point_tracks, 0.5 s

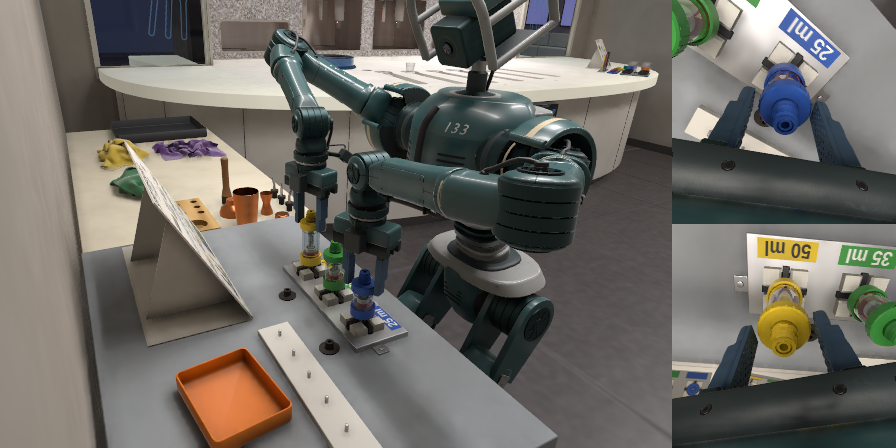R -55 -7 1025, -3 91 41, 72 30 -62, 54. L 50 104 864, -3 91 41, 80 26 -54, 54. Base. Camera 548, 3 -91 -41
0: (309.8, 165.7, 0.976)
1: (297.3, 214.8, 1.048)
2: (321.3, 225.3, 1.002)
10: (366.5, 219.6, 0.815)
11: (380.3, 288.0, 0.844)
12: (346.3, 274.4, 0.884)
base: (0.000, 0.000, 0.000)

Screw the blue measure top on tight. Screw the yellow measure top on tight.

0: (309.5, 165.6, 0.976)
1: (292.7, 222.5, 1.010)
2: (325.0, 217.4, 1.040)
10: (366.5, 219.9, 0.815)
11: (379.5, 276.3, 0.882)
12: (345.6, 286.5, 0.846)
